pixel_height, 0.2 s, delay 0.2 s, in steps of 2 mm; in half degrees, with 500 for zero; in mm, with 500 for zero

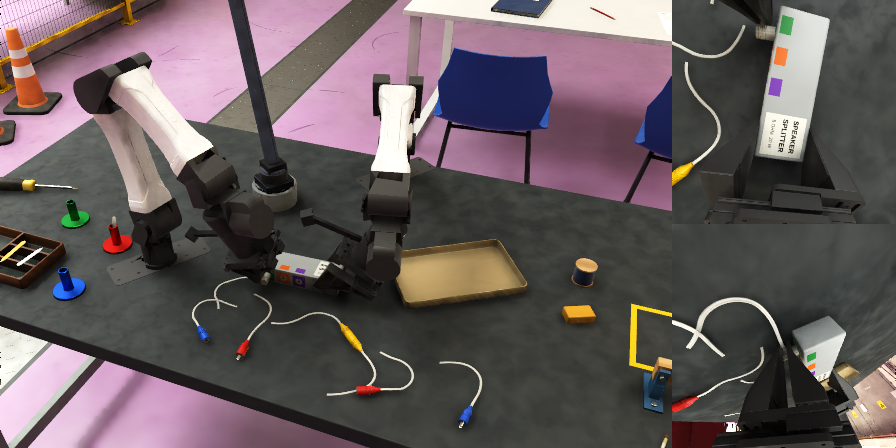R -156 809 943, 44 89 12, 31 -28 91, 7. L -26 806 947, -45 88 15, 31 0 95, 55. Camera 1680, 0 59 81, 100 0 0

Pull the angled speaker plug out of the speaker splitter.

R255276436489500502493 L322273437500500500490
